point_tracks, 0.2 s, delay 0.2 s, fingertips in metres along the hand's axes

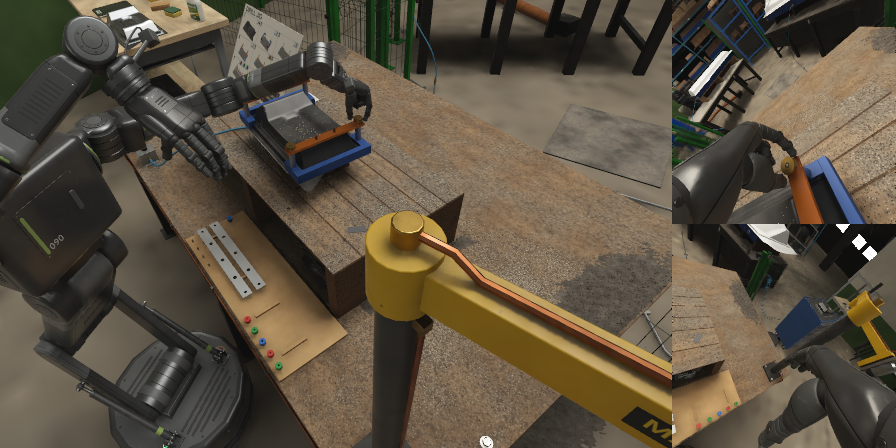R -246 -112 747, 5 69 72, 94 21 -26, 96, tips 15 -12 123, 21 106 124, 4 106 125, -13 107 122, -28 104 102. L 62 -314 1248, 5 68 73, -82 44 -36, 6, tips -1 -33 125, 31 -63 126, 7 -45 75, -10 -41 67, -22 -40 60. Base. Camera 1090, -5 -69 -73
0: (171.9, 97.1, 0.660)
1: (166.4, 153.5, 0.762)
2: (223.2, 164.9, 0.732)
3 thumb: (0.015, -0.012, 0.123)
4 index: (0.021, 0.106, 0.124)
5 middle: (0.004, 0.106, 0.125)
6 ring: (-0.013, 0.107, 0.122)
7 little: (-0.028, 0.104, 0.102)
10: (355.8, 77.0, 1.161)
11: (352.7, 116.9, 1.244)
12: (359.8, 113.9, 1.253)
13 thumb: (-0.001, -0.033, 0.125)
14 index: (0.031, -0.063, 0.126)
15 middle: (0.007, -0.045, 0.075)
16 ring: (-0.010, -0.041, 0.067)
17 little: (-0.022, -0.040, 0.060)
base: (0.000, 0.000, 0.000)

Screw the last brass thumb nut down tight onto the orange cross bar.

10: (355.9, 77.0, 1.161)
11: (351.5, 117.5, 1.242)
12: (361.1, 113.3, 1.255)
13 thumb: (0.017, -0.028, 0.124)
14 index: (0.015, -0.068, 0.126)
15 middle: (0.007, -0.045, 0.074)
16 ring: (-0.010, -0.041, 0.068)
